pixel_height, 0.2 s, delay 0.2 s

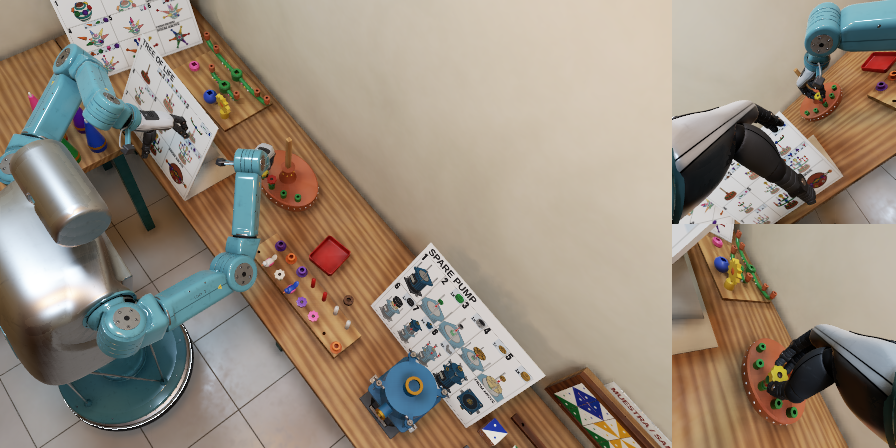R -83 1381 865, -1 100 -1, 35 1 94, 24, tips 15 26 125, 22 64 126, 4 65 125. L -327 1211 823, 0 100 0, -79 0 -62, 96, tips 15 12 123, 21 -106 124, 4 -106 125. Base. Camera 1532, 9 89 45, 100 -10 0

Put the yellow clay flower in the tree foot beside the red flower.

R263160125501499499485t501506499i500496499m500499500 L164143321500500500500
